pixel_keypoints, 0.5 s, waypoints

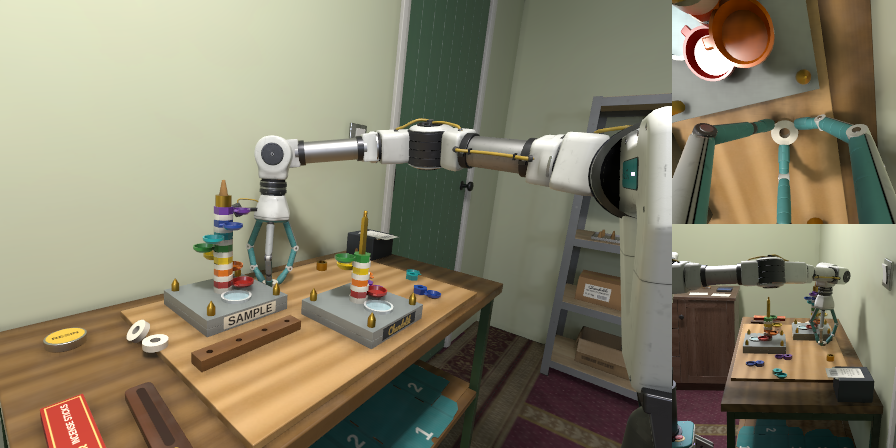R -154 133 793, -6 98 18, -9 -18 98, 29, tips 0 -20 198, 19 10 199, -19 11 199. Base. Camera 310, 7 -98 -18

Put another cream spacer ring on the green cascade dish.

R448457456446540467448534450t500508497i488494496m512493496 B500500500
